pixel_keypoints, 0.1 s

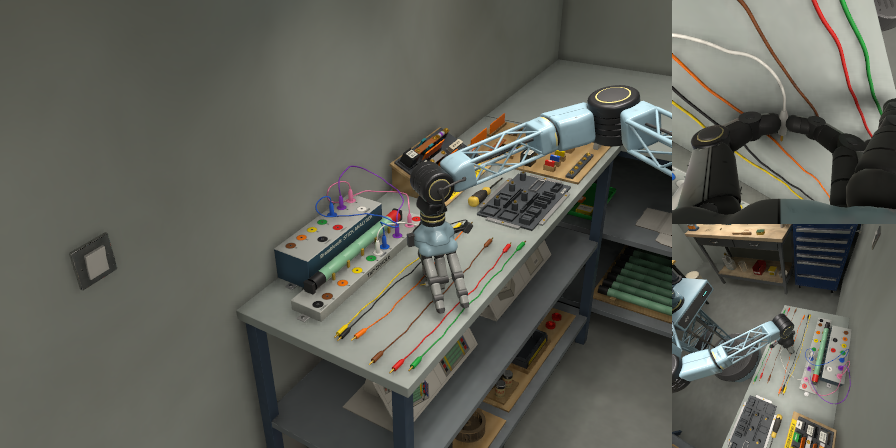R 246 146 1813, 8 87 49, 24 46 -86, 5, tips 0 -16 158, 30 125 157, 0 12 160, -30 125 156. Base. Camera 1099, -7 -85 -52

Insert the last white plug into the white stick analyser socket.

R595524500596582498598588502t500499500i500500500m500499500r500500500 B500500500
